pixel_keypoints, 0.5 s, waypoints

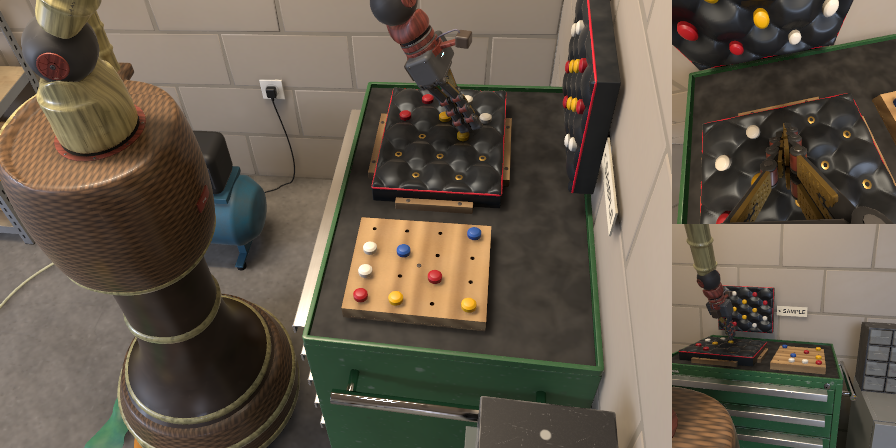R 255 -197 1288, 56 67 48, -36 72 -59, 0. Camera 899, -11 -66 -74

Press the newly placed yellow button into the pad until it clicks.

R602277503632343505630356502
